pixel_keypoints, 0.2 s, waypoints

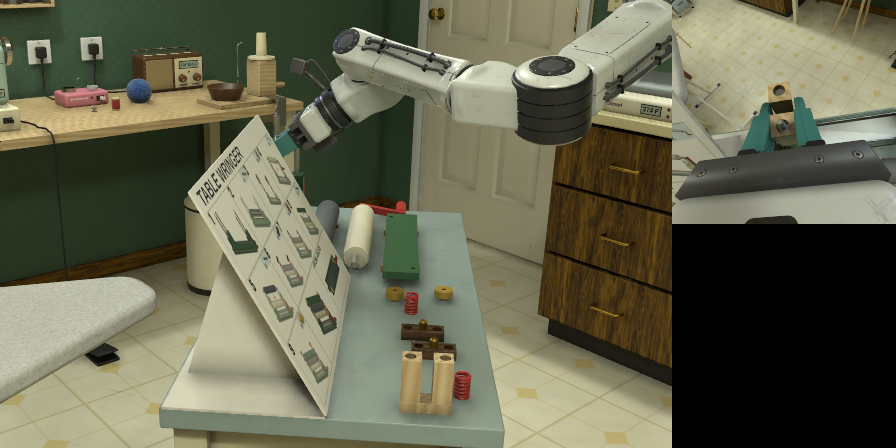R -117 -110 1353, -82 52 25, 8 -32 94, 28. Base. Camera 517, 2 -95 -32

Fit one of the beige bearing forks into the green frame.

R487369508427431514430424502 B500500500
